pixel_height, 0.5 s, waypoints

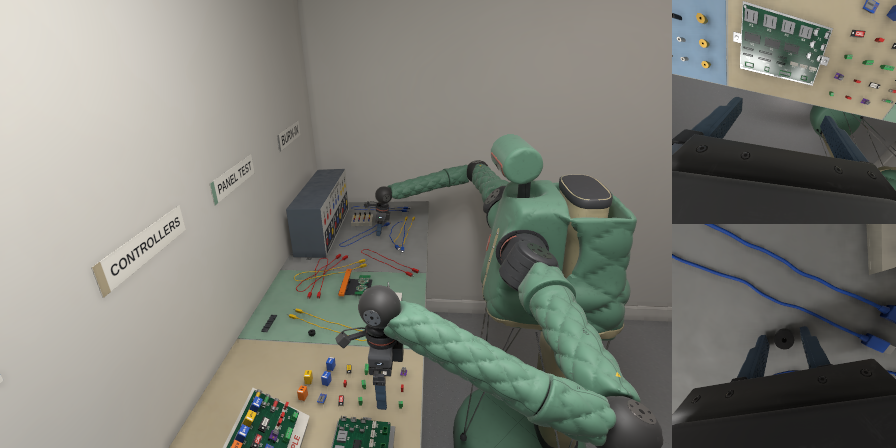R 133 970 2059, -17 98 4, 20 0 98, 44. L 39 732 747, 0 100 0, 20 0 98, 110. Base. Camera 987, -4 40 91, 100 10 0

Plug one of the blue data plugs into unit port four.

R378231018500500500456 L384382255 B500500500
